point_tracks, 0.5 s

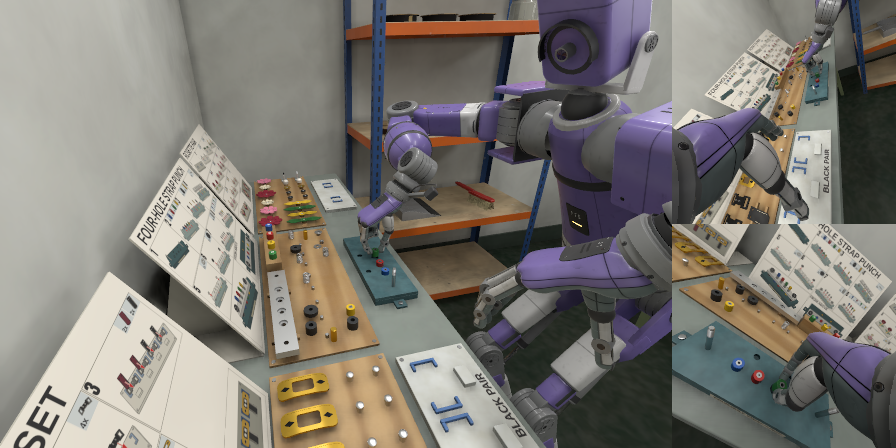R 96 61 849, 3 89 45, -97 13 -19, 5, tips 16 32 124, 16 60 125, 7 45 63, -10 43 56. L 235 122 391, 2 89 45, 75 28 -60, 96, tips 15 12 123, 21 -106 124, 4 -106 125, -13 -107 122. Base. Camera 478, -3 -89 -45
0: (374.9, 203.1, 0.796)
1: (378.7, 247.0, 0.852)
2: (369.1, 248.5, 0.847)
3: (0.016, 0.032, 0.124)
4: (0.016, 0.060, 0.125)
5: (0.007, 0.045, 0.063)
6: (-0.010, 0.043, 0.056)
10: (571.8, 238.9, 0.337)
11: (603.4, 356.8, 0.356)
12: (489.6, 308.4, 0.426)
13: (0.015, 0.012, 0.123)
14: (0.021, -0.106, 0.124)
15: (0.004, -0.106, 0.125)
16: (-0.013, -0.107, 0.122)
base: (0.000, 0.000, 0.000)

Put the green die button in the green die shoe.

0: (374.9, 205.3, 0.798)
1: (377.7, 249.1, 0.854)
2: (370.0, 250.2, 0.850)
3: (0.017, 0.042, 0.121)
4: (0.017, 0.052, 0.122)
6: (-0.010, 0.042, 0.056)
10: (571.8, 238.9, 0.337)
11: (603.4, 356.9, 0.356)
12: (489.6, 308.5, 0.426)
